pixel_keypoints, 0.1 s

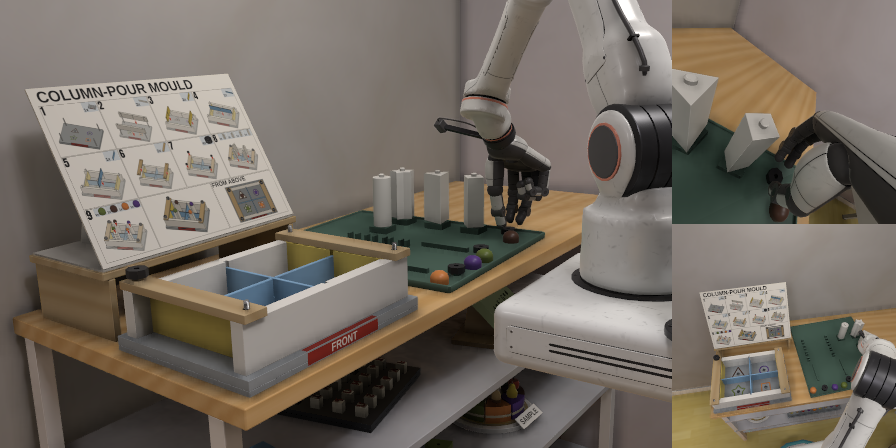R 368 -15 1621, 3 97 24, 68 -20 71, 34, tips 22 40 176, 33 94 178, 9 95 177, -14 57 93, -30 56 84. Base. Camera 426, -4 -97 -23

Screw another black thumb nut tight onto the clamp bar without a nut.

R671413501662499500678491502t500497501i500501500m500501500r500500500l500500501 B500500500
